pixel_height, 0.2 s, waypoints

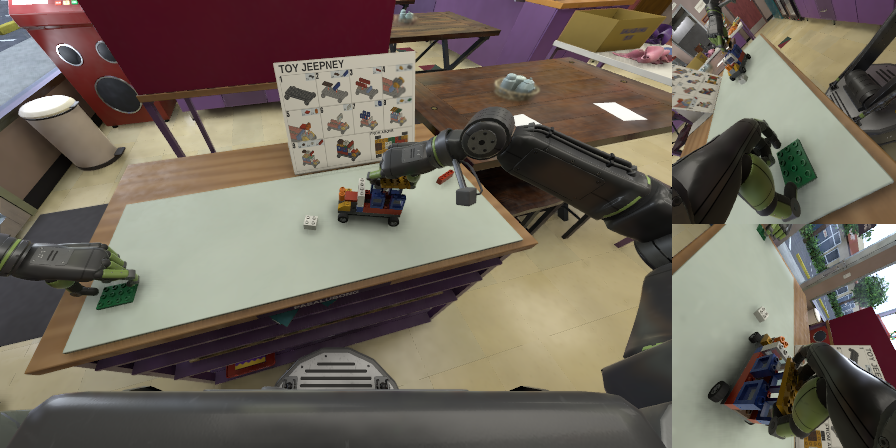R 129 370 406, -2 92 39, -99 -7 11, 25, tips 16 19 109, 16 74 110, 7 45 62, -10 43 56, -22 42 51. L -457 450 180, 1 100 0, -97 1 -26, 34, tips 15 -13 110, 15 -81 111, 6 -44 74, -10 -41 66, -21 -39 59. Base. Head 0 52. Camera 474, 0 79 62, 100 0 0

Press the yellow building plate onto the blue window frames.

R387186098518501503480t501506495i501494496m500500502r500500501l500500500 L114288024500500500501t500500500i500499500m500500499r500500500l500500500 B500500500
